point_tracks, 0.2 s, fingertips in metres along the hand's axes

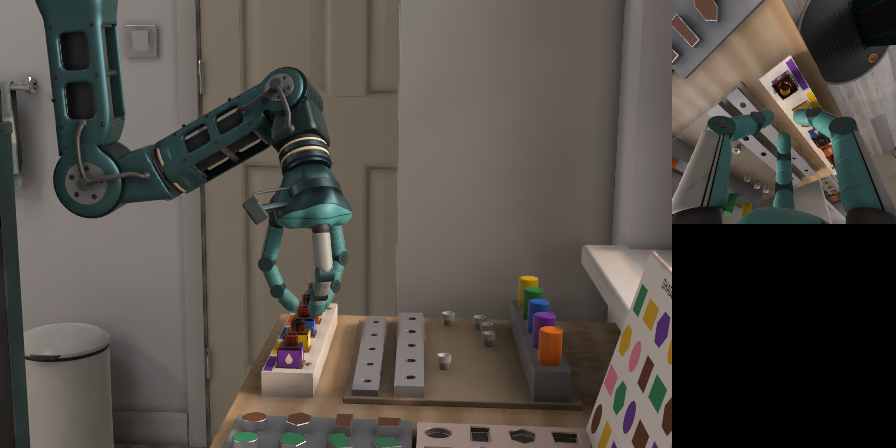R -31 90 1204, 0 98 19, -34 -18 92, 27, tips 0 -22 152, 19 11 153, -19 11 153. Base. Camera 422, 0 -98 -19
0: (308.4, 198.8, 1.182)
1: (315.3, 302.9, 1.182)
2: (303.0, 293.3, 1.226)
3 thumb: (0.000, -0.022, 0.152)
4 index: (0.019, 0.011, 0.153)
5 middle: (-0.019, 0.011, 0.153)
base: (0.000, 0.000, 0.000)

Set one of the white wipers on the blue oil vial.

0: (344.9, 197.1, 1.212)
1: (352.9, 298.5, 1.214)
2: (337.1, 289.1, 1.256)
5 middle: (-0.019, 0.010, 0.153)
